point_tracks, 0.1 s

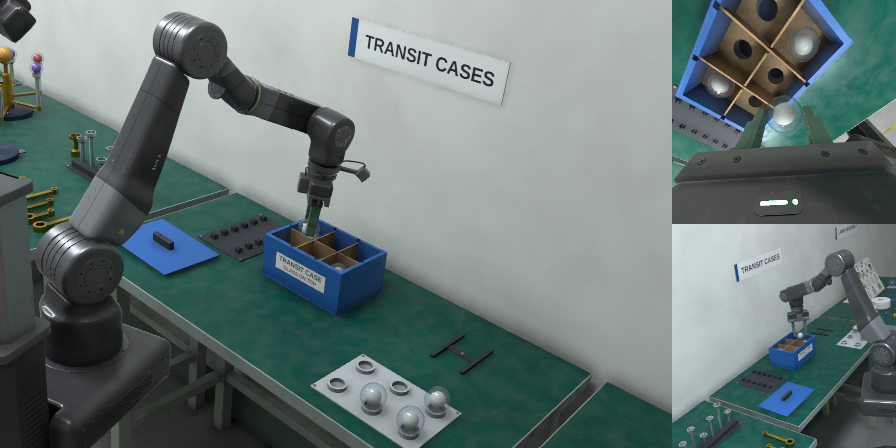R -57 2 1709, -22 88 42, 6 44 -89, 49. Base. Camera 1729, 11 -89 -44
0: (320.6, 174.3, 1.659)
1: (308.4, 216.9, 1.740)
2: (309.5, 230.8, 1.678)
base: (0.000, 0.000, 0.000)

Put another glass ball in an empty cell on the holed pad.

0: (309.7, 166.5, 1.695)
1: (298.2, 209.0, 1.774)
2: (298.8, 221.3, 1.718)
